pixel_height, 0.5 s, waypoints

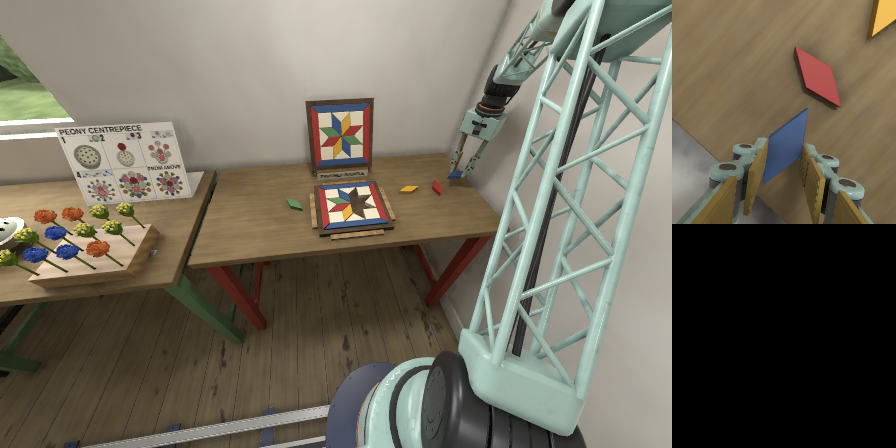R 546 572 838, 0 100 0, -69 0 72, 37. Base. Camera 653, 0 74 67, 100 0 0

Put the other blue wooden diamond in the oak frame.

R429176085496435505463 B500500500
